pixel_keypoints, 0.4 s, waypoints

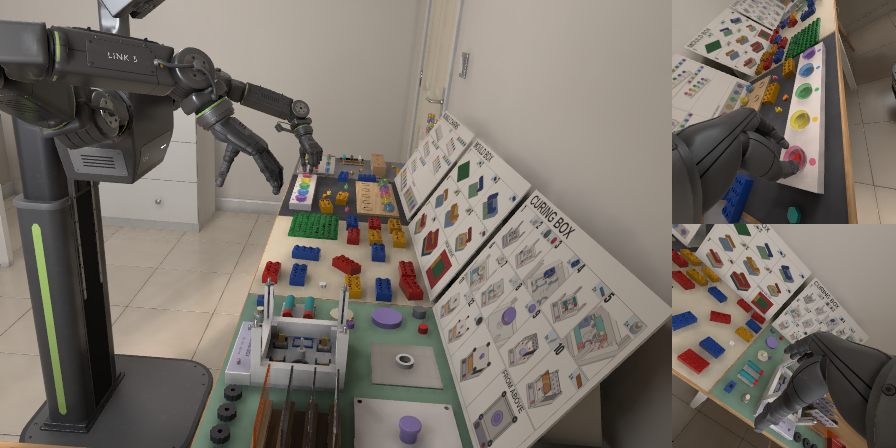R -152 -69 885, -8 93 36, 100 8 1, 81, tips 13 -10 103, 18 89 104, 3 90 105, -11 90 102, -24 88 86. L -97 -184 1739, -7 93 36, -59 -33 73, 10, tips 12 -23 105, 12 -56 106, 6 -36 62, -8 -34 55, -18 -33 50. Base. Camera 515, 8 -93 -36

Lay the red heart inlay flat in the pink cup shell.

R413335500383435500441442500 L474354496468404498475409494t500500500i500501500m500500500r500500501l500500500 B500500500
